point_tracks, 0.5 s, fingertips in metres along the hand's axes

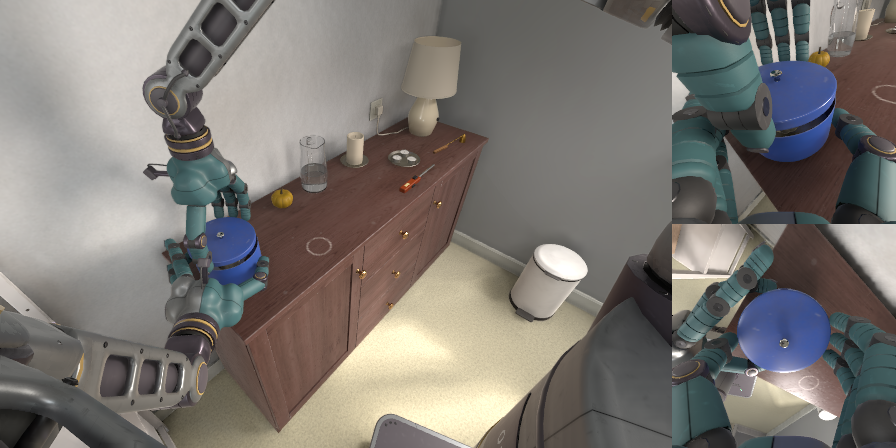R -289 26 795, -1 74 67, 8 -67 74, 162, tips 0 -96 232, 37 87 234, 0 94 235, -37 88 235. L -286 96 821, -8 -45 89, 99 9 14, 156, tips 0 96 232, 37 -134 229, 0 -89 235, -37 -134 229. Camera 661, 0 -75 -67
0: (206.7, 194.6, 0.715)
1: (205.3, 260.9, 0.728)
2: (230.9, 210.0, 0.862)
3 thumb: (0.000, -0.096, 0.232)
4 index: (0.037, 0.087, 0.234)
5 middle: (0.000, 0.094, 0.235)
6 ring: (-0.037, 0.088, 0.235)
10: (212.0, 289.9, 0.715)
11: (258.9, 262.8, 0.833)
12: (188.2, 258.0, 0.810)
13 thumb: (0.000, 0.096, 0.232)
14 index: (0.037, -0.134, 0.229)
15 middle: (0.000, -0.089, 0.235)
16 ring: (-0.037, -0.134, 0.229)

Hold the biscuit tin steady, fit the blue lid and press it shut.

0: (207.7, 194.5, 0.716)
1: (207.3, 258.2, 0.735)
2: (230.8, 211.6, 0.859)
3 thumb: (0.000, -0.085, 0.234)
4 index: (0.037, 0.083, 0.235)
5 middle: (0.000, 0.087, 0.236)
6 ring: (-0.037, 0.084, 0.235)
10: (212.1, 289.9, 0.715)
11: (256.1, 262.6, 0.833)
12: (191.4, 258.2, 0.811)
13 thumb: (0.000, 0.086, 0.234)
14 index: (0.037, -0.142, 0.224)
15 middle: (0.000, -0.074, 0.236)
16 ring: (-0.037, -0.142, 0.224)
